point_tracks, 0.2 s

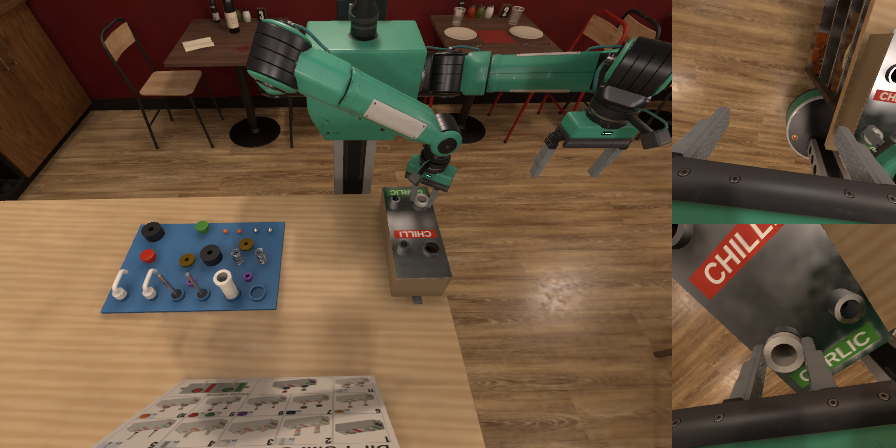R 234 -67 850, 0 62 79, -87 -38 30, 37. L 471 -110 642, 1 62 79, -100 0 1, 110. Base. Camera 758, -1 -62 -79
0: (431.7, 164.5, 0.756)
1: (431.2, 202.0, 0.842)
2: (411.1, 194.5, 0.859)
10: (604.2, 117.7, 0.547)
11: (533.1, 169.3, 0.642)
12: (596.9, 169.2, 0.641)
base: (0.000, 0.000, 0.000)

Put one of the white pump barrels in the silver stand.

0: (431.6, 164.3, 0.756)
1: (434.3, 203.0, 0.839)
2: (408.5, 193.5, 0.862)
10: (604.1, 117.5, 0.547)
11: (533.0, 169.2, 0.642)
12: (596.8, 169.0, 0.641)
